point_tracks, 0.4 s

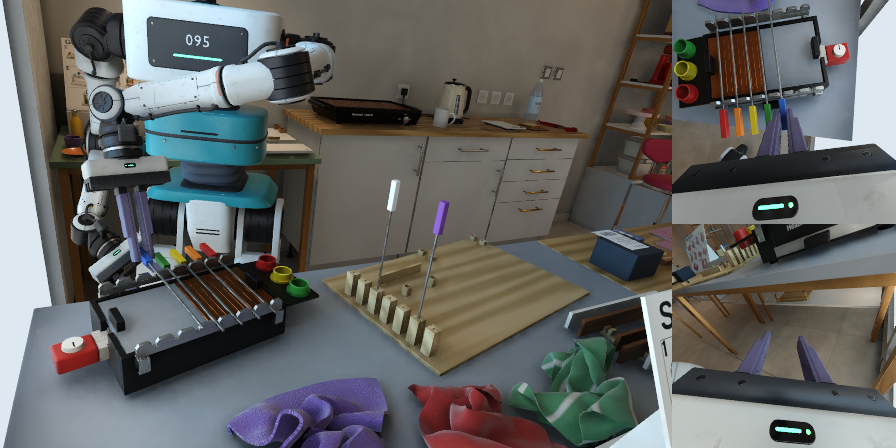R -371 166 967, 79 59 -17, -58 62 -53, 50. L -337 52 766, 16 99 5, -76 16 -63, 11. Base. Camera 1241, 11 -92 -38
0: (127.9, 265.1, 0.988)
1: (178.7, 287.3, 0.986)
2: (153.8, 309.9, 0.949)
10: (128.7, 184.8, 0.760)
11: (132.3, 254.7, 0.757)
12: (150.6, 251.2, 0.776)
base: (0.000, 0.000, 0.000)

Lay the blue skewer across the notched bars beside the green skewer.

0: (128.0, 265.1, 0.988)
1: (178.8, 287.4, 0.986)
2: (153.8, 309.9, 0.949)
10: (129.1, 190.4, 0.765)
11: (136.5, 259.2, 0.765)
12: (148.3, 256.8, 0.777)
